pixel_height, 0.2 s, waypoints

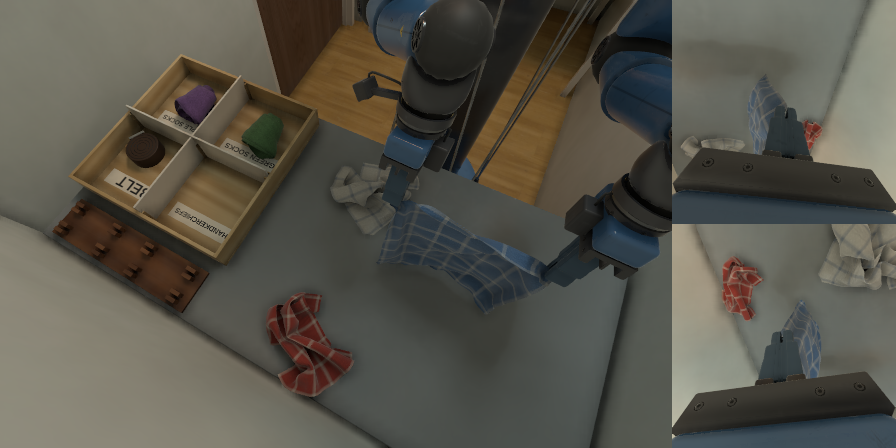R 68 457 232, -17 94 -29, 47 34 82, 2. L 284 457 109, -17 94 -29, -47 -33 -82, 2. Base. Camera 731, -4 93 37, 100 4 0

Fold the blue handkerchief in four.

R397199272502500499503 L565279272501500498498 B500500500
